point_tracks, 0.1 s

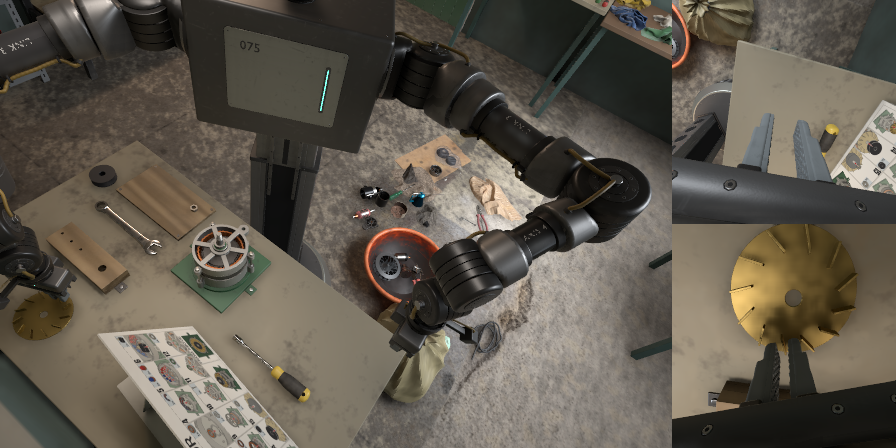R -644 165 903, -19 55 81, -96 -26 -4, 11. L 129 233 783, -19 55 81, -55 62 -56, 22. Base. Camera 973, 18 -55 -81
0: (35.6, 270.6, 0.806)
1: (64.9, 295.5, 0.904)
2: (51.8, 292.1, 0.903)
10: (421.0, 317.1, 0.685)
11: (394.1, 346.8, 0.771)
12: (403.7, 330.3, 0.794)
base: (0.000, 0.000, 0.000)

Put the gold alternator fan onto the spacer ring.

0: (37.6, 272.7, 0.814)
1: (66.4, 297.3, 0.912)
2: (53.4, 293.9, 0.911)
10: (421.0, 317.2, 0.685)
11: (394.1, 346.8, 0.771)
12: (403.7, 330.4, 0.794)
